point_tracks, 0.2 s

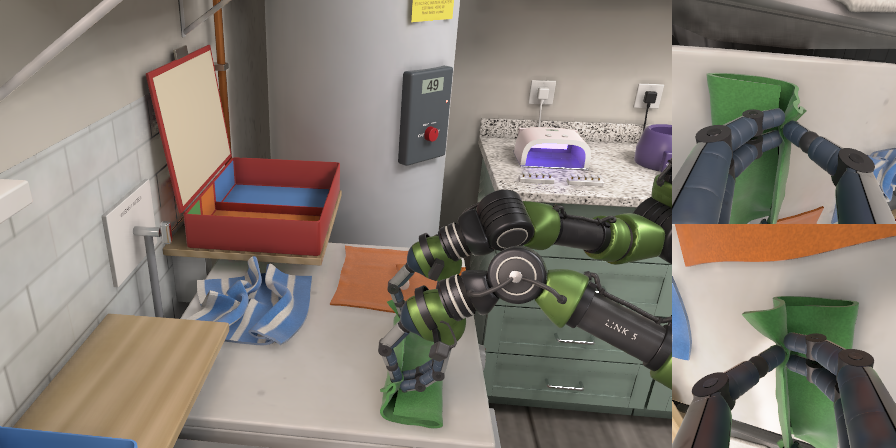R 125 155 1024, -34 83 44, 93 36 4, 0, tips 0 -8 142, 12 9 144, -12 9 145. L 98 226 870, -34 83 44, -93 -36 -3, 0, tips 0 8 143, 12 -8 145, -12 -8 145. Base. Camera 628, 1 -91 -42
0: (435.4, 256.2, 0.971)
1: (401.7, 309.7, 1.024)
2: (412.3, 313.8, 1.024)
3: (0.000, -0.008, 0.142)
4: (0.012, 0.009, 0.144)
5: (-0.012, 0.009, 0.145)
10: (434.7, 313.5, 0.818)
11: (394.9, 373.1, 0.870)
12: (407.4, 377.9, 0.871)
13: (0.000, 0.008, 0.143)
14: (0.012, -0.008, 0.145)
15: (-0.012, -0.008, 0.145)
base: (0.000, 0.000, 0.000)

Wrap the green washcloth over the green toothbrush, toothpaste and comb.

0: (437.2, 256.8, 0.972)
1: (402.7, 310.1, 1.024)
2: (413.3, 314.3, 1.025)
3: (0.000, 0.001, 0.138)
4: (0.012, 0.002, 0.142)
5: (-0.012, 0.002, 0.142)
10: (437.0, 313.9, 0.818)
11: (396.5, 373.4, 0.869)
12: (409.0, 378.3, 0.870)
13: (0.000, -0.003, 0.138)
14: (0.012, 0.000, 0.142)
15: (-0.012, 0.000, 0.142)
